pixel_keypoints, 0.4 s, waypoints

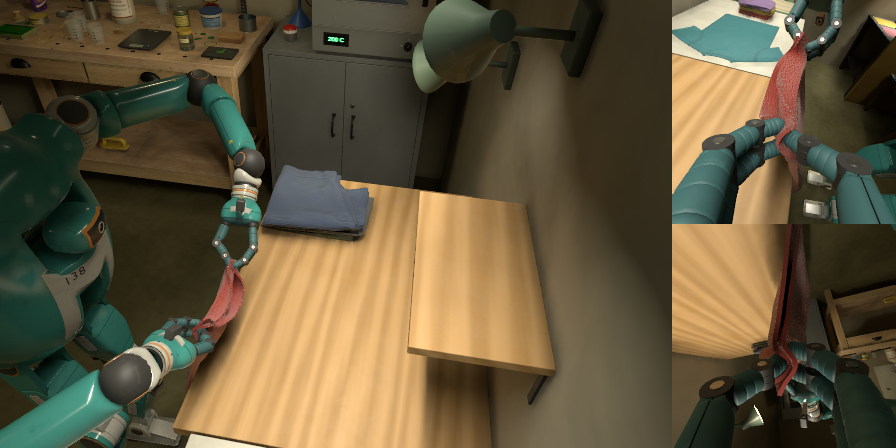R -266 208 963, 19 -9 98, -93 -33 15, 0, tips 0 -5 142, 12 10 146, -12 9 145. L -227 87 1101, -11 97 -23, -99 -13 -8, 0, tips 0 8 143, 12 -7 145, -12 -6 144. Base. Camera 1783, 3 -75 -66

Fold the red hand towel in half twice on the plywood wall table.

R352701501386672501377665501t500521487i500478489m500482490 L422487502410564502419566503t500477486i500518490m500516491 B500500500
